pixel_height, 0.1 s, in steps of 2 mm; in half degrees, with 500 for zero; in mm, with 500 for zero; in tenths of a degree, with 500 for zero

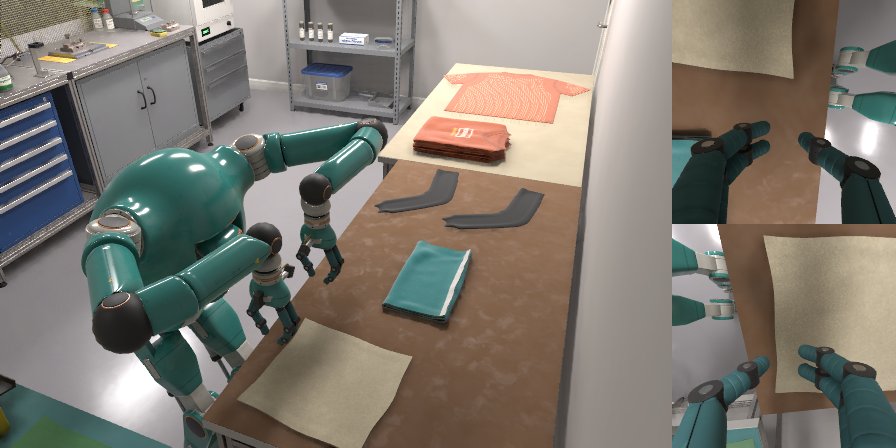R -155 818 873, 0 100 -1, 89 -1 -46, 30, tips 0 -24 146, 12 24 147, -12 23 147. L -61 817 1075, 0 100 0, -89 0 45, 30, tips 0 24 146, 12 -23 146, -12 -23 146. Base. Camera 1738, -1 53 85, 100 3 0

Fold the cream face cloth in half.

R273331461500500500501t500500500i500501499m500500500 L319272461500500500499t500500500i500500500m500500500 B503473492
